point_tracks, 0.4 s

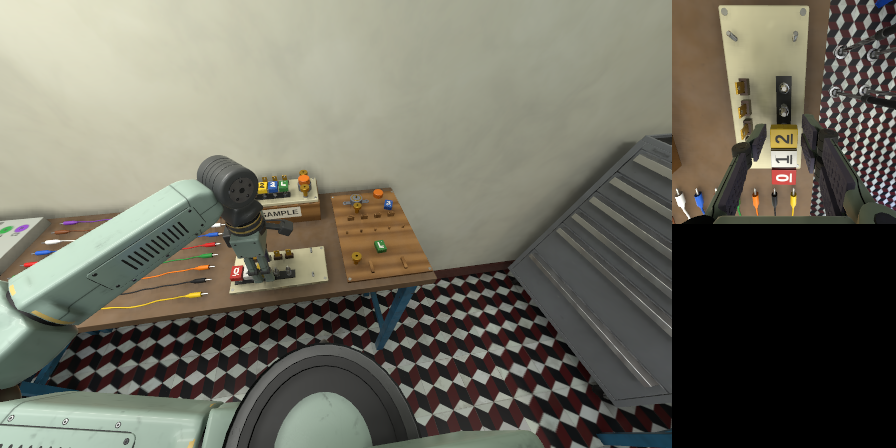R -171 101 536, 0 68 73, 14 72 -68, 44. Base. Head -7 47. Camera 516, 0 -68 -73
0: (249.5, 232.4, 0.448)
1: (264.3, 254.2, 0.558)
2: (262.3, 277.1, 0.514)
base: (0.000, 0.000, 0.000)
head: (-0.119, 0.819)

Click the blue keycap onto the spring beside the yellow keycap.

0: (248.8, 229.5, 0.442)
1: (263.8, 252.1, 0.552)
2: (261.7, 275.1, 0.508)
head: (-0.119, 0.817)
